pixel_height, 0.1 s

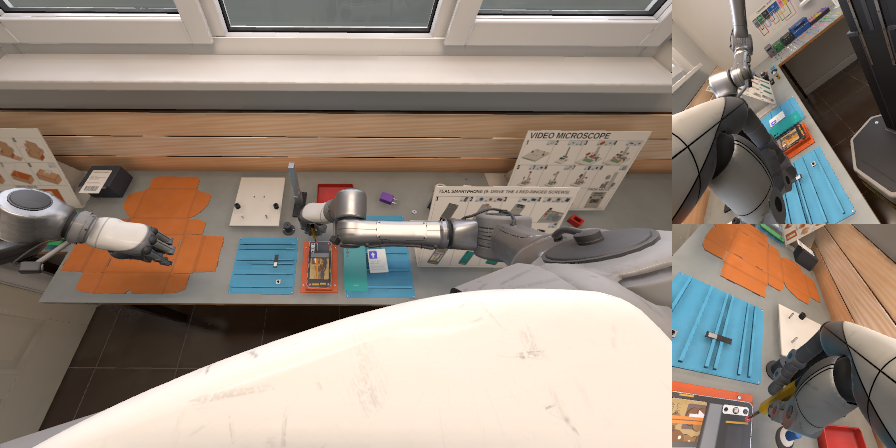R -72 712 382, -2 100 4, -92 -3 39, 4, tips 17 38 134, 26 58 135, 8 59 135, -11 38 70. L -406 556 217, 17 98 0, -98 17 0, 0, tips 23 -48 87, 19 -52 135, 6 -47 80, -11 -44 71. Base. Head -18 60. Camera 829, 0 87 50, 100 0 0

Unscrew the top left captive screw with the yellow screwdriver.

R313230117500500500496t503517494i498491497m499489495r500500500 L164260273t500500500i499500500m500500500r500500500 B500500500 E501500
